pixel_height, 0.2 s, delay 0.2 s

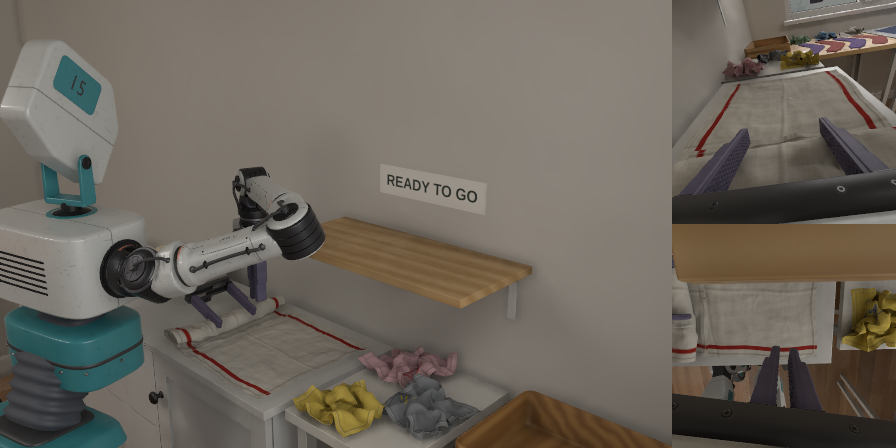R -180 600 1463, 1 100 0, 58 0 -82, 13. L -271 756 1696, 67 33 -67, -71 0 -71, 100. Base. Camera 839, 0 29 96, 100 1 0

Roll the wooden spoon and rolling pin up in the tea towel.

R257293239500500500500 L238319075501500500500 B500500500
